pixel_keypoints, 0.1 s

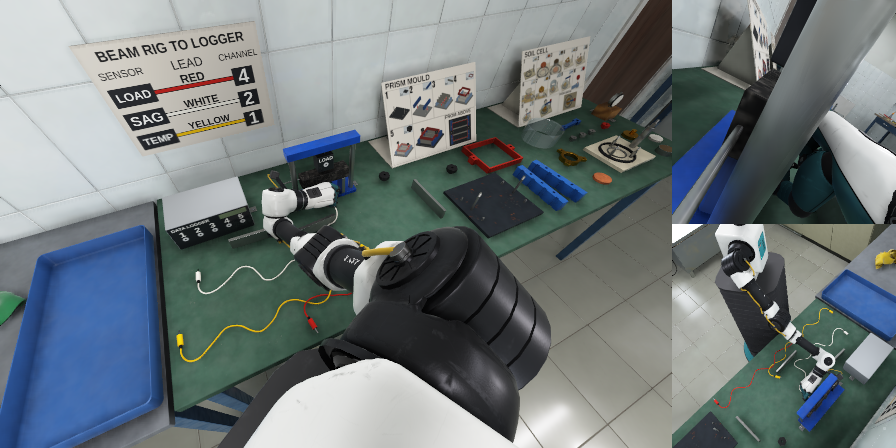R -17 -79 926, 35 25 90, 83 -52 -18, 1, tips 18 36 106, 19 58 107, 6 46 62, -10 43 55, -22 42 51. Base. Head -55 51. Camera 703, 0 -62 -78

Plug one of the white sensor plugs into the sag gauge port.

R479443501492464500495462502t503518489i503483488m500499501r500500500l500500500 B500500500 E501500
